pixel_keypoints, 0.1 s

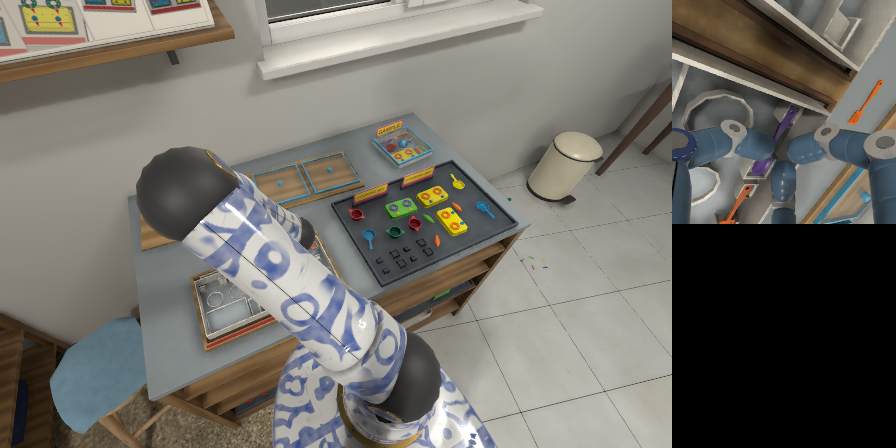R -154 86 869, -30 25 92, -36 -92 14, 12, tips 0 -17 131, 10 6 130, -12 7 130. Base. Camera 780, 0 -61 -79

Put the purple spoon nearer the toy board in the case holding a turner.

R450533496446555495441535497t500500502i504503503m498502503 B500500500
